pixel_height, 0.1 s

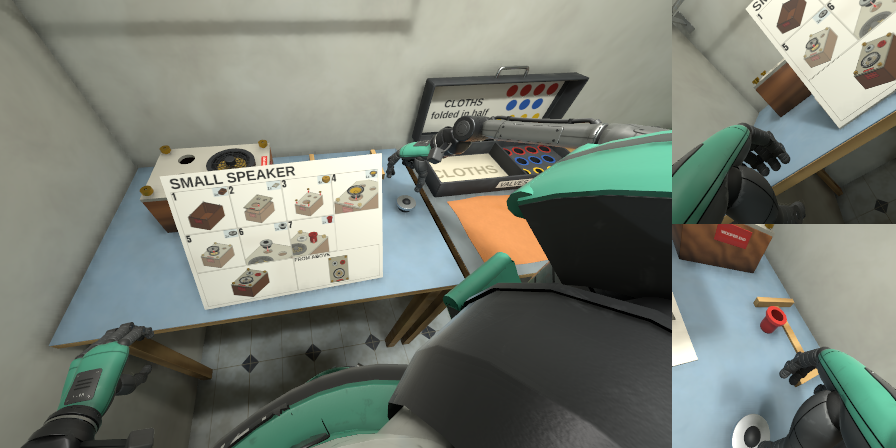R 205 466 537, 0 100 0, -71 1 70, 74, tips 15 2 124, 23 91 126, 6 91 125, -10 40 66, -21 39 60. L -346 532 106, -10 91 40, 20 41 -89, 46, tips 15 -17 124, 21 -77 125, 4 -77 125, -13 -77 121, -27 -79 109. Base. Head -35 48. Camera 572, 2 78 63, 100 -3 0

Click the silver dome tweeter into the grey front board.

R409186088500501499501t500500500i500501500m500500500r500500500l500500500 L144352039500500500501t500500500i500499501m501500500r500500500l500500500 B500500500
